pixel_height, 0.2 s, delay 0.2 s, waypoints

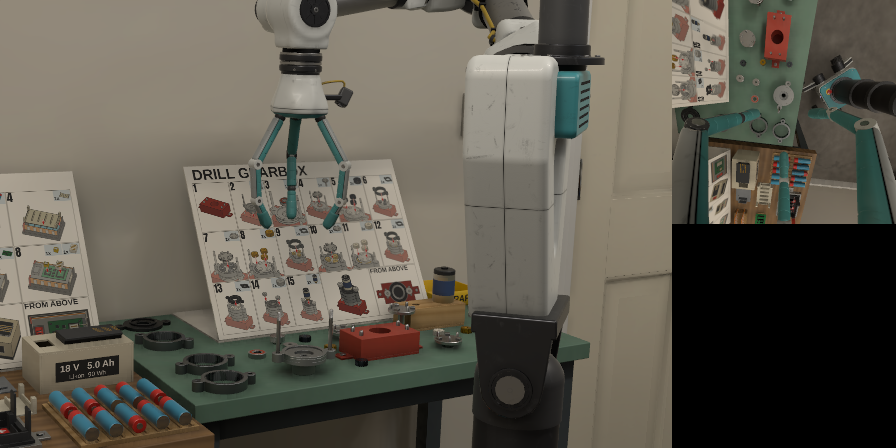R -48 265 1522, 0 100 0, 15 0 -99, 84, tips 0 -49 200, 42 24 200, -42 24 200. Base. Camera 500, 1 18 98, 100 -4 0

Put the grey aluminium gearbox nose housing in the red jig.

R305254177500484500497t500501500i499499500m501499500 B500500500
